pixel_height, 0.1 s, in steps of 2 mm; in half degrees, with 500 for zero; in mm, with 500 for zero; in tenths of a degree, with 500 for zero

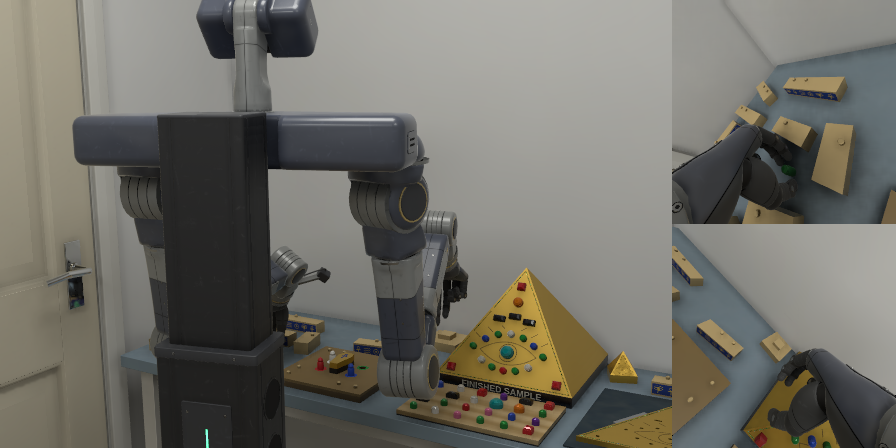R 207 492 1618, 0 100 0, 30 0 95, 40, tips 15 19 125, 23 74 125, 7 74 125, -10 40 66, -21 39 60. L -150 602 1777, 0 100 0, 47 0 -88, 26, tips 14 -27 124, 24 -67 125, 6 -68 125, -10 -40 66, -21 -39 60. Base. Camera 1423, 0 18 98, 100 2 0

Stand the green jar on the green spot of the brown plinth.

R438314465500500500499t500500500i500500500m500500500l499500499 L274342411500500500493t501495500i500505500m500505500r500500500l500500500
